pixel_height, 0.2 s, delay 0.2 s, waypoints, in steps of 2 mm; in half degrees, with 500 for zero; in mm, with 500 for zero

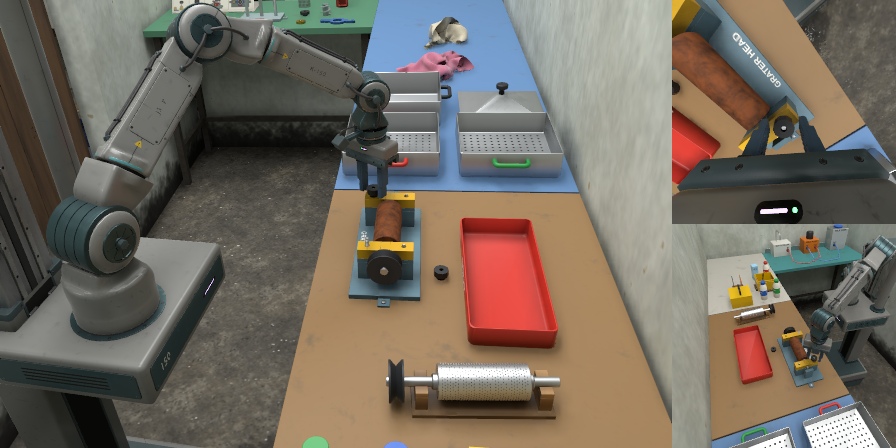R 45 693 1181, 1 100 0, -73 1 68, 42. Camera 1647, -3 55 83, 100 5 0

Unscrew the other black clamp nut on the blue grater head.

R372187477500500500458
